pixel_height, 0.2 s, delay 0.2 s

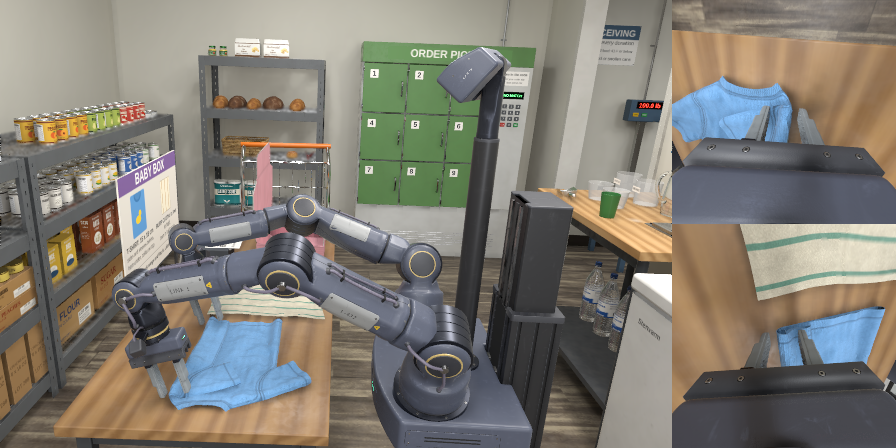R -306 640 1189, 27 96 -1, 96 -27 0, 40. L -308 641 885, 27 96 -1, -96 27 0, 40. Base. Camera 666, 1 30 95, 100 -4 0

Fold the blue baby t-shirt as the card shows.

R204315029501500510500 L166385029500500509500 B500500500
